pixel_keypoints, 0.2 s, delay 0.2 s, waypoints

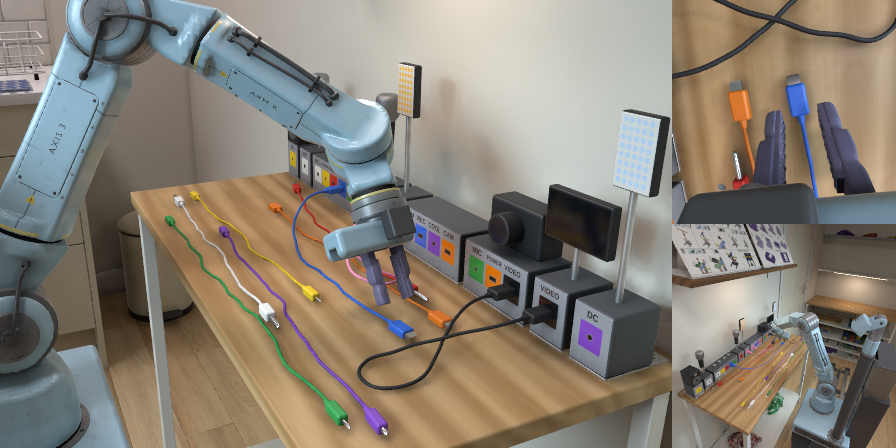R 80 79 841, 27 95 -12, -86 18 -49, 25. Base. Camera 1211, -1 -94 -34

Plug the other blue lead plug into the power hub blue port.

R538459500580593500551606500 B500500500
